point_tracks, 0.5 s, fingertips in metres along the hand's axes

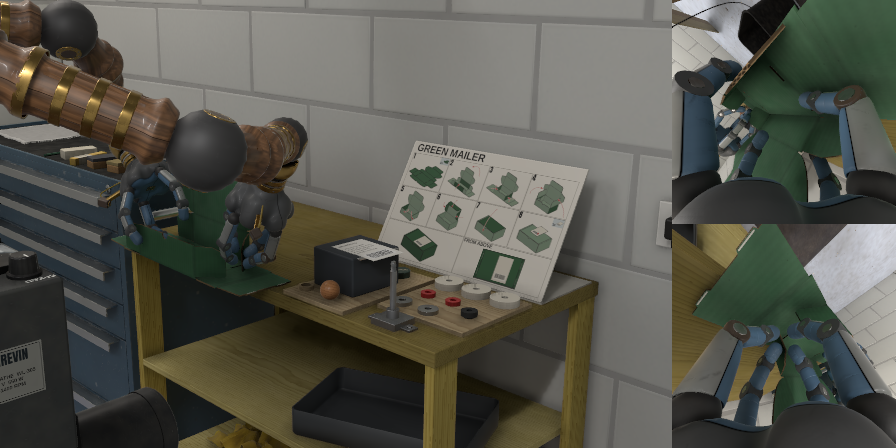R -185 58 1760, -33 74 59, -63 -64 44, 25, tips 0 -22 179, 23 -3 178, 0 23 179, -16 -1 177. L -352 7 1940, 51 79 -33, -46 58 67, 73, tips 0 42 179, 90 6 180, 0 -50 179, -61 -3 178. Base. Camera 573, 0 -96 -27
0: (258.4, 206.8, 1.689)
1: (248.0, 259.7, 1.750)
2: (234.6, 244.7, 1.770)
3 thumb: (0.000, -0.022, 0.179)
4 index: (0.023, -0.003, 0.178)
5 middle: (0.000, 0.023, 0.179)
6 ring: (-0.016, -0.001, 0.177)
10: (148.6, 183.4, 1.980)
11: (165.8, 238.4, 1.971)
12: (180.5, 213.6, 1.909)
13 thumb: (0.000, 0.042, 0.179)
14 index: (0.090, 0.006, 0.180)
15 middle: (0.000, -0.050, 0.179)
16 ring: (-0.061, -0.003, 0.178)
base: (0.000, 0.000, 0.000)

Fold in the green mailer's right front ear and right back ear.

0: (254.0, 207.3, 1.691)
1: (248.4, 260.2, 1.754)
2: (237.0, 244.2, 1.780)
3 thumb: (0.000, -0.024, 0.179)
4 index: (0.024, -0.003, 0.178)
5 middle: (0.000, 0.024, 0.179)
6 ring: (-0.017, -0.001, 0.177)
10: (148.5, 185.4, 1.981)
11: (165.2, 241.9, 1.976)
12: (182.1, 213.4, 1.906)
13 thumb: (0.000, 0.055, 0.181)
14 index: (0.082, 0.004, 0.181)
16 ring: (-0.056, -0.004, 0.177)
